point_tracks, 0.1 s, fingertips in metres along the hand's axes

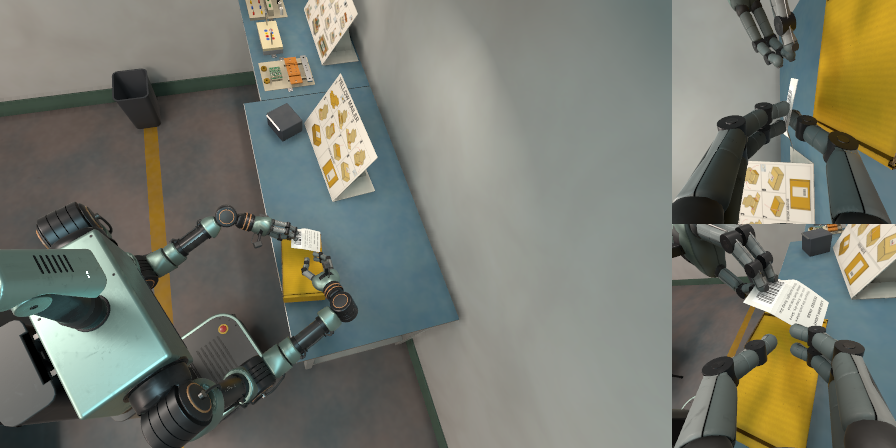R -81 120 1264, -45 -53 72, 89 -32 32, 13, tips 0 -16 146, 12 14 147, -12 14 146. L -143 40 1276, 90 29 32, -42 40 81, 0, tips 0 10 146, 12 -1 145, -12 -4 145. Base. Camera 2167, 8 -41 -91
0: (326.4, 281.1, 1.177)
1: (306.8, 260.1, 1.259)
2: (315.7, 256.7, 1.269)
3 thumb: (0.000, -0.016, 0.146)
4 index: (0.012, 0.014, 0.147)
5 middle: (-0.012, 0.014, 0.146)
10: (259.6, 224.8, 1.237)
11: (292.4, 235.8, 1.284)
12: (294.3, 233.6, 1.268)
13 thumb: (0.000, 0.010, 0.146)
14 index: (0.012, -0.001, 0.145)
15 middle: (-0.012, -0.004, 0.145)
base: (0.000, 0.000, 0.000)

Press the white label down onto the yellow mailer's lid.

0: (326.4, 280.8, 1.178)
1: (306.7, 259.9, 1.259)
2: (315.6, 256.5, 1.270)
5 middle: (-0.012, 0.014, 0.147)
10: (259.5, 224.6, 1.238)
11: (292.4, 235.6, 1.284)
12: (294.3, 233.4, 1.268)
13 thumb: (0.000, 0.003, 0.143)
14 index: (0.012, 0.003, 0.142)
15 middle: (-0.012, 0.000, 0.143)
base: (-0.020, -0.035, -0.002)
